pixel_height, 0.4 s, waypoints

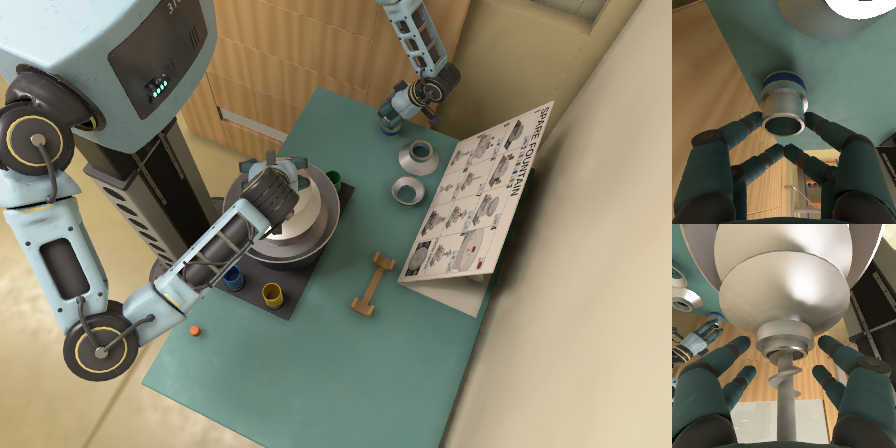R -103 861 497, -6 76 64, -100 -1 -9, 70, tips 19 -42 131, 19 43 131, -19 40 131, -19 -40 131. L 149 1083 801, -41 87 28, -56 0 -83, 37, tips 19 26 130, 19 -27 131, -19 -6 125, -19 7 125. Base. Camera 1143, 1 91 41, 100 -1 0

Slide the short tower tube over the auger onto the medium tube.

R274179293500500500499t500500500i500499500m500501500r500499500 L388107086500500500485t500483495i500526492m500504499r500498499 B500500500
